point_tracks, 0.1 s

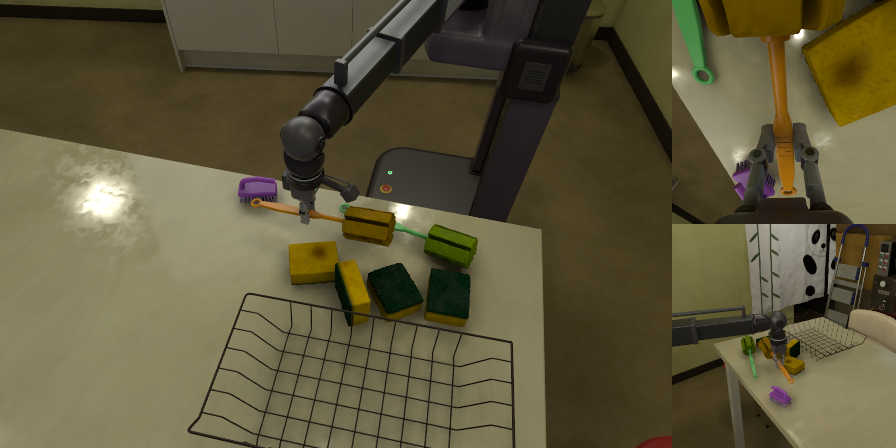R -56 -21 964, 0 63 77, -36 72 -59, 16. Camera 801, 0 -63 -77
0: (304.0, 169.6, 0.872)
1: (310.4, 206.4, 0.975)
2: (303.4, 219.1, 0.954)

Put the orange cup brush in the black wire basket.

0: (303.3, 158.2, 0.850)
1: (308.3, 200.0, 0.949)
2: (304.3, 207.1, 0.937)
